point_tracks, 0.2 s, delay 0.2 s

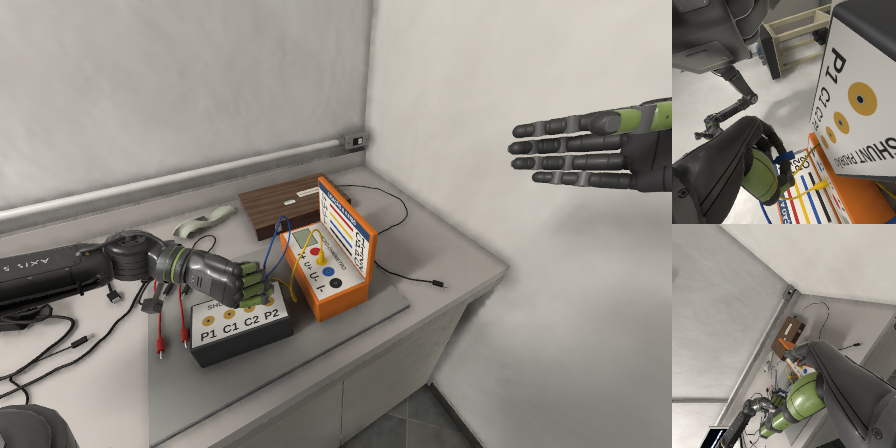R 192 -80 230, -98 2 20, 19 -23 95, 96, tips 15 -12 123, 21 106 124, 4 106 125, -13 107 122, -28 104 102. L -123 103 501, 72 -5 69, -62 -48 62, 1, tips 18 -35 106, 19 -56 108, 7 -45 62, -11 -43 55, -22 -43 50. Base. Camera 1440, 0 -78 -63
0: (734.1, 117.8, 0.207)
1: (610.2, 122.3, 0.175)
2: (524.2, 136.1, 0.286)
3: (0.015, -0.012, 0.123)
4: (0.021, 0.106, 0.124)
5: (0.004, 0.106, 0.125)
6: (-0.013, 0.107, 0.122)
7: (-0.028, 0.104, 0.102)
10: (201.4, 292.3, 0.418)
11: (267.1, 274.3, 0.507)
12: (272.2, 280.9, 0.494)
13: (0.018, -0.035, 0.106)
14: (0.019, -0.056, 0.108)
15: (0.007, -0.045, 0.062)
16: (-0.011, -0.043, 0.055)
17: (-0.022, -0.043, 0.050)
base: (0.000, 0.000, 0.000)

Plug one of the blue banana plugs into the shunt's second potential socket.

0: (734.1, 117.9, 0.207)
1: (610.2, 122.4, 0.175)
2: (524.2, 136.0, 0.286)
10: (205.1, 301.7, 0.434)
11: (268.2, 283.2, 0.523)
12: (273.0, 290.0, 0.511)
13: (0.019, -0.045, 0.101)
14: (0.020, -0.045, 0.101)
16: (-0.011, -0.044, 0.055)
